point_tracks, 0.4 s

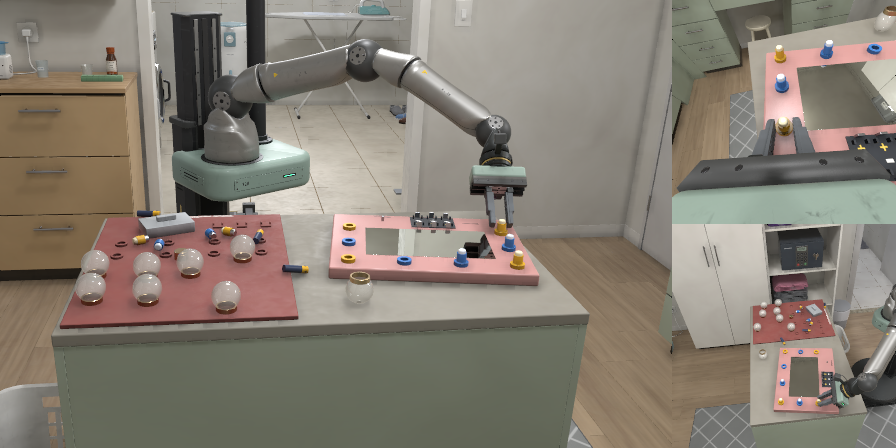R 337 -7 1496, -3 87 -49, -100 -3 1, 24. Base. Camera 563, 3 -94 -35
0: (495.6, 170.7, 1.555)
1: (510.8, 220.0, 1.496)
2: (489.1, 219.3, 1.497)
base: (0.000, 0.000, 0.000)

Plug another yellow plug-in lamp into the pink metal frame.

0: (495.7, 157.4, 1.539)
1: (510.2, 207.2, 1.481)
2: (488.0, 206.3, 1.482)
